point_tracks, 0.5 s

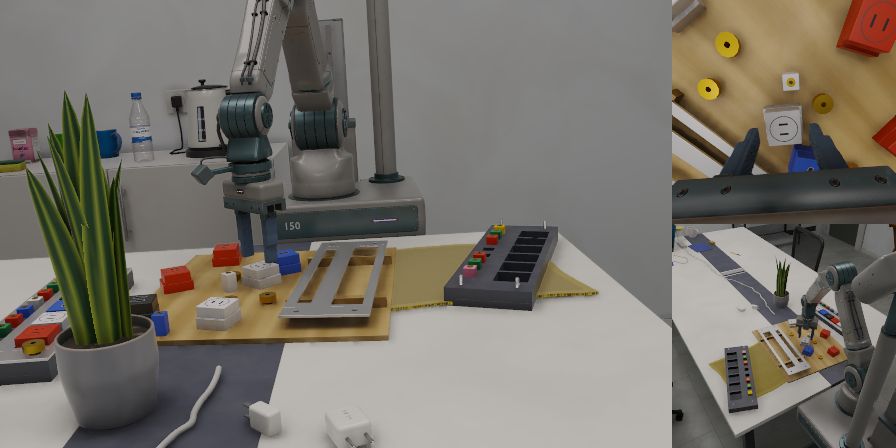R -128 47 1163, 7 97 22, -67 -12 74, 56. Base. Camera 355, -7 -97 -22
0: (250.8, 179.8, 1.137)
1: (271.7, 254.6, 1.135)
2: (244.9, 247.9, 1.191)
base: (0.000, 0.000, 0.000)

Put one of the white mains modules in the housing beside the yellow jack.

0: (252.2, 192.6, 1.141)
1: (273.1, 267.2, 1.140)
2: (245.9, 260.1, 1.195)
